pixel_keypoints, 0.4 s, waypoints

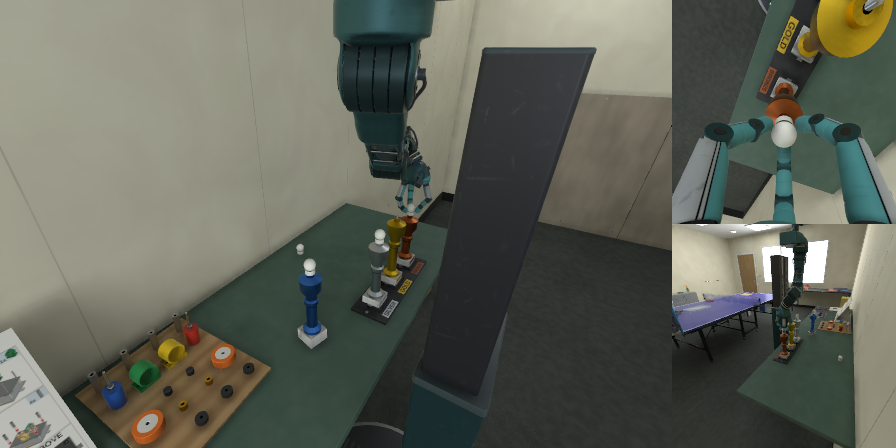R 255 -57 1085, -1 88 47, -82 -27 51, 30, tips 0 -23 152, 21 12 152, -20 11 152. Base. Camera 697, 1 -88 -47

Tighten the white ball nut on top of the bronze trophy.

R579415491582469489566463494t500499500i501501501m498501500 B500500500
